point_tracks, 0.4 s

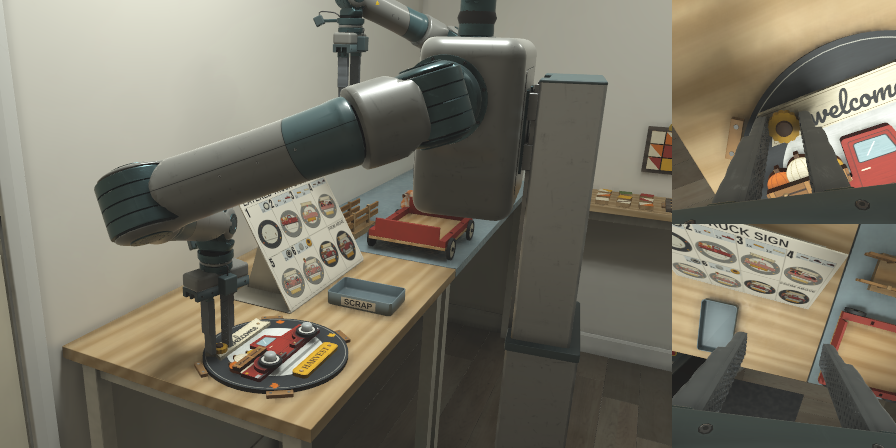R 33 -330 1617, -2 96 29, 35 -27 90, 75. L -238 244 1250, -2 96 29, 65 -20 73, 31. Base. Camera 636, 2 -96 -29
0: (348.9, 50.5, 1.582)
1: (341.4, 99.4, 1.574)
2: (353.4, 96.4, 1.660)
10: (216.0, 288.2, 1.215)
11: (227.7, 338.5, 1.268)
12: (207.9, 347.2, 1.231)
base: (0.000, 0.000, 0.000)

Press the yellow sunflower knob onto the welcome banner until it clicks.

0: (348.4, 50.5, 1.582)
1: (340.9, 99.4, 1.575)
2: (352.9, 96.4, 1.660)
10: (215.8, 287.2, 1.215)
11: (221.6, 340.2, 1.256)
12: (213.8, 343.6, 1.242)
